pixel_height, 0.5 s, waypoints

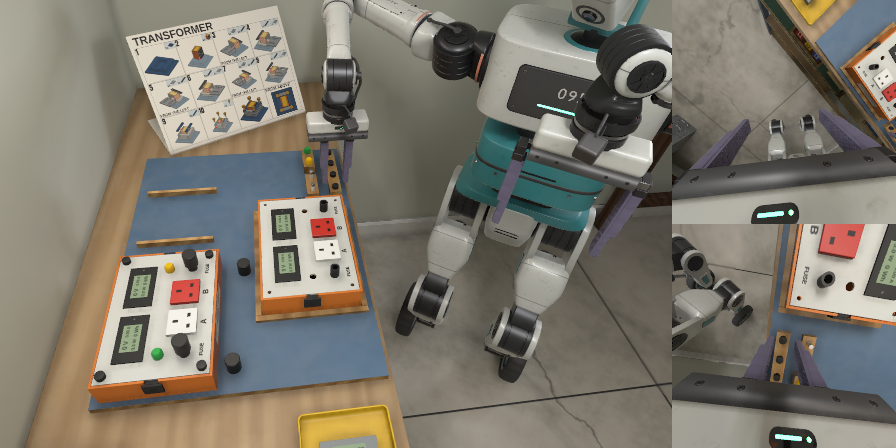R 23 702 839, 0 100 0, -99 0 -15, 38. L 327 477 464, 0 100 0, -90 0 45, 128. Base. Camera 771, 3 72 70, 100 -4 0

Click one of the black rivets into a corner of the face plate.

R335182046500500500500 L545228293 B500500500
